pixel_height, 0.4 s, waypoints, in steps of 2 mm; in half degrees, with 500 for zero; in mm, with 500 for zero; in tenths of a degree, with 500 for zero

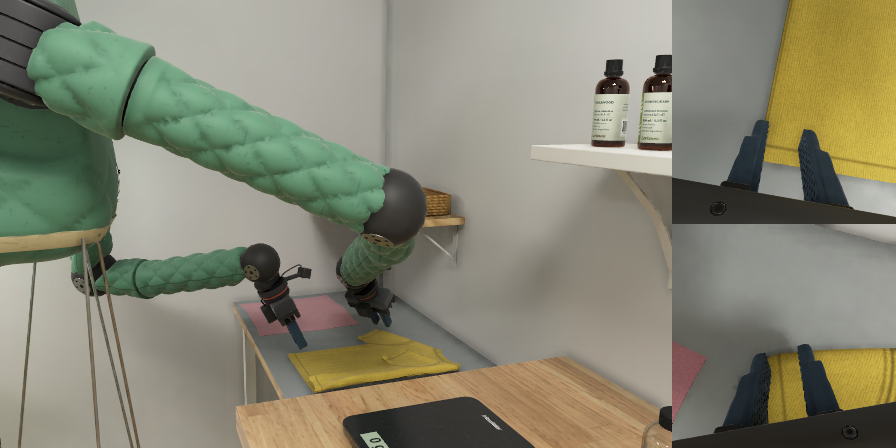R 117 522 1453, 35 78 52, 83 0 -56, 25. L -84 518 1308, 40 91 13, 31 0 -95, 27. Base. Camera 1360, 0 18 98, 100 0 0

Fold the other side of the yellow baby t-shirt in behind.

R380319419500499500500 L298339420501500500500 B500500500
